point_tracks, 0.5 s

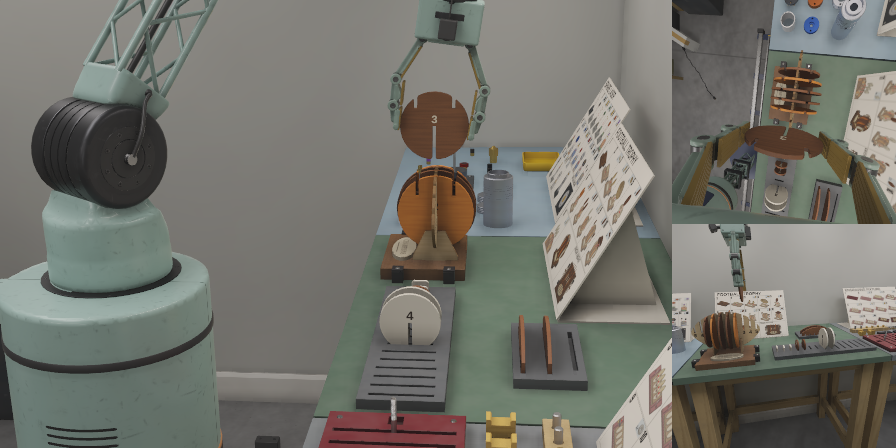R 187 -187 1995, -11 95 29, 98 15 -10, 128. Base. Camera 700, -3 -95 -29
0: (442.5, 62.0, 1.960)
1: (394.9, 119.3, 2.003)
2: (472.2, 130.2, 1.988)
base: (0.000, 0.000, 0.000)

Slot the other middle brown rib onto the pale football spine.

0: (442.4, 81.7, 1.974)
1: (397.8, 138.5, 2.018)
2: (469.7, 148.4, 2.004)
